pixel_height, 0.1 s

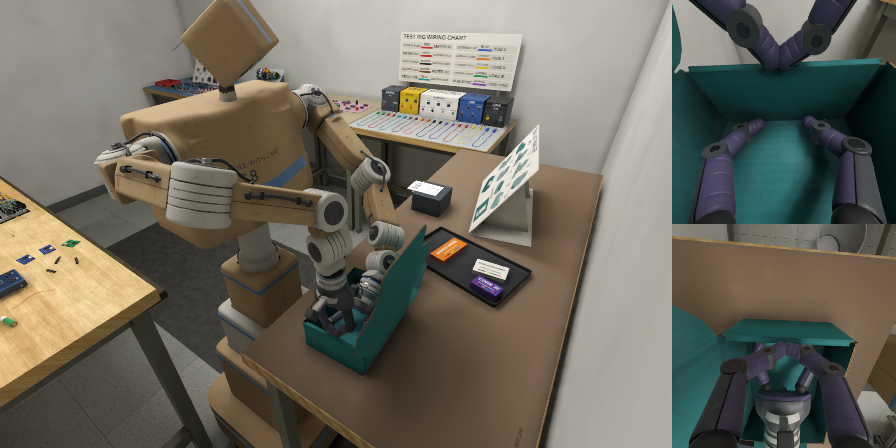R -28 628 523, 1 100 -1, -83 2 56, 0, tips 0 -4 143, 0 6 144. L -22 704 535, -49 47 -74, -83 0 55, 43, tips 0 29 146, 0 -30 147. Base. Camera 719, -2 55 83, 100 5 0

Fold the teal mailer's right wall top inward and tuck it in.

R334335076501501501500t500525484i500461473 L339350009501500499501t500499501i500499501 B500500500
